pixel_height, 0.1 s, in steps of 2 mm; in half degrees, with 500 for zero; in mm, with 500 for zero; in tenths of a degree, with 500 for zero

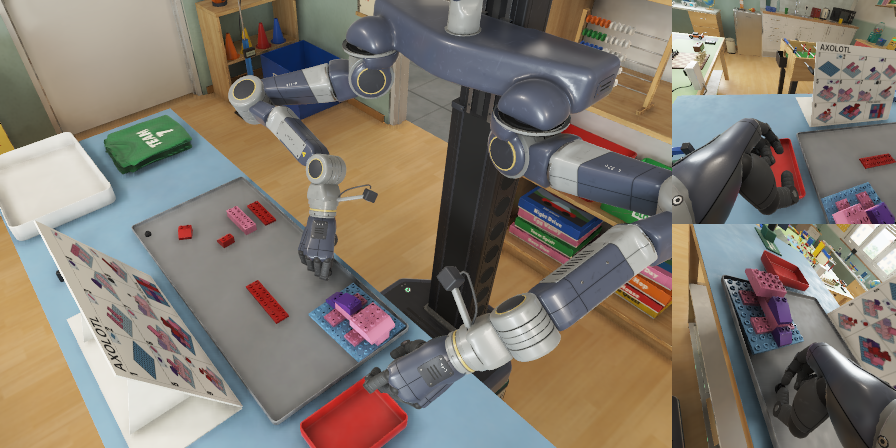R -55 861 793, 0 100 0, -20 0 -98, 0, tips 17 35 106, 19 55 108, 6 44 68, -10 40 60, -21 39 54. L 46 699 450, -40 73 56, 74 -10 66, 15, tips 17 -26 107, 17 -67 108, 6 -44 74, -10 -40 66, -22 -39 59. Base. Camera 1649, -3 67 74, 100 4 0

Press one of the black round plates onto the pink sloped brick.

R327271396t501507497i501494496m500500497r500501498l500500499 L382363475500500500501t500501500i500500500m500500499r500500500l500500500 B500500500
